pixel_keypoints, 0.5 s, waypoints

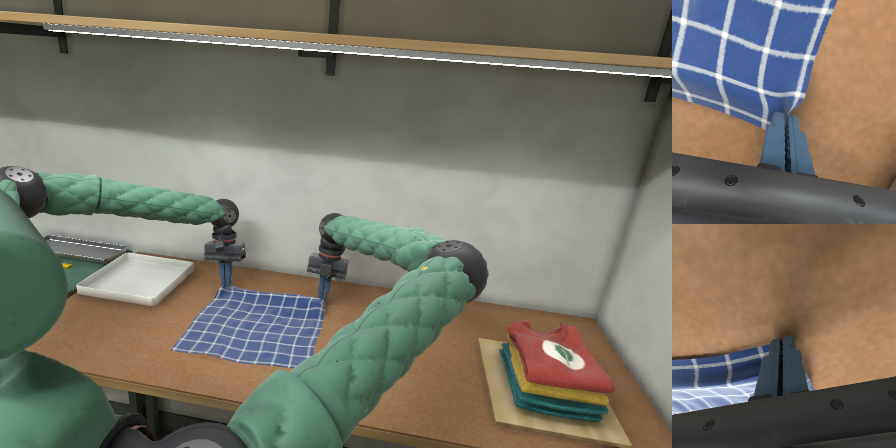R -39 212 1316, -17 96 22, 98 20 -10, 2. L -329 174 1349, -1 98 21, -99 -4 14, 2. Base. Camera 680, 7 -93 -35

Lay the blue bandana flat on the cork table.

R493549500478604501494610499 L389528501382585502398586500 B500500500
